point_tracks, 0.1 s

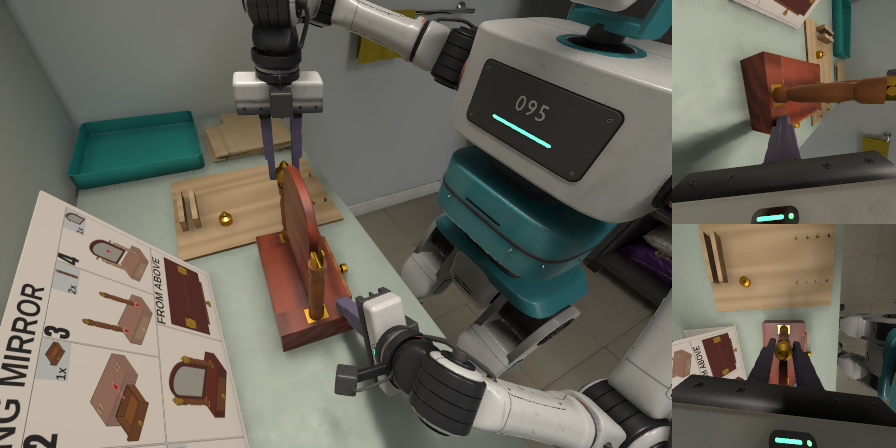R -96 -99 569, -6 72 70, 98 -10 20, 31. L 15 146 551, -37 -9 92, -21 -96 -18, 0. Base. Camera 1367, 6 -71 -70
0: (279.0, 105.6, 0.485)
1: (269.0, 170.3, 0.564)
2: (296.9, 168.4, 0.574)
10: (377.3, 332.7, 0.440)
11: (342.5, 299.3, 0.549)
12: (344.8, 309.5, 0.553)
base: (0.000, 0.000, 0.000)

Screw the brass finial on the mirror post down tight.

0: (280.4, 105.6, 0.486)
1: (273.1, 167.1, 0.572)
2: (295.5, 172.0, 0.565)
10: (375.2, 334.4, 0.447)
11: (341.5, 302.2, 0.556)
12: (343.8, 312.3, 0.559)
